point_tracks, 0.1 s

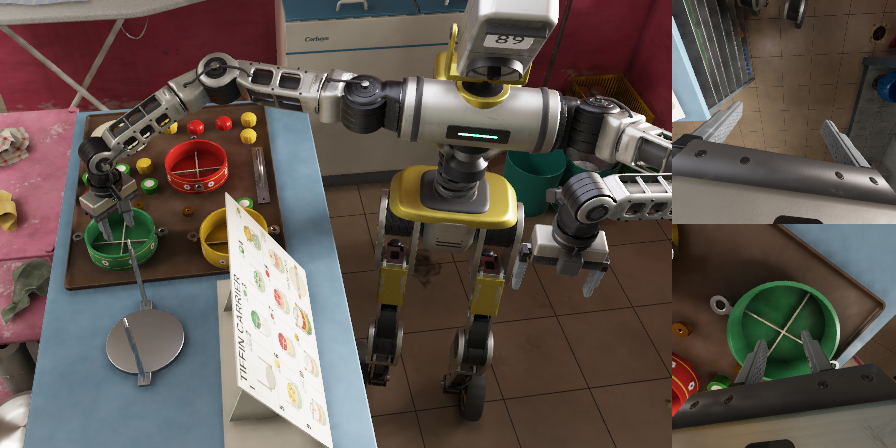R -478 9 1524, -3 69 72, -62 56 -56, 47. L 371 104 1188, -3 69 73, 99 10 -6, 110. Base. Camera 1189, 3 -69 -73
0: (106.2, 187.4, 1.438)
1: (129.6, 218.7, 1.543)
2: (105.4, 235.9, 1.505)
10: (570.5, 236.5, 1.101)
11: (589.7, 287.7, 1.184)
12: (513.0, 279.5, 1.192)
base: (0.000, 0.000, 0.000)

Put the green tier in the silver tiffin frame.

0: (109.0, 197.1, 1.458)
1: (131.9, 227.3, 1.563)
2: (108.1, 244.5, 1.526)
10: (570.4, 236.5, 1.101)
11: (589.6, 287.8, 1.184)
12: (512.9, 279.6, 1.192)
